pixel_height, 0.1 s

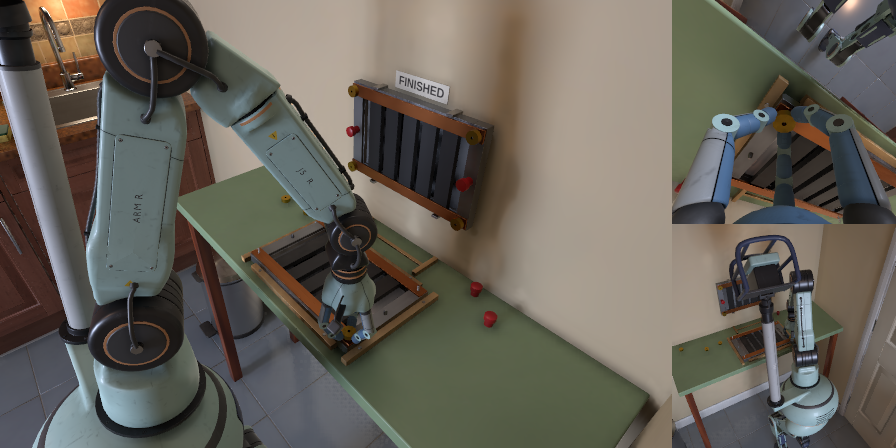R 15 631 518, 0 100 0, -70 0 71, 20, tips 0 -18 146, 16 9 146, -16 10 146. Base. Camera 677, -1 59 80, 100 2 0

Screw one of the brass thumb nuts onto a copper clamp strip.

R348330044499560501485t500512495i485491492m515490492 B500500500
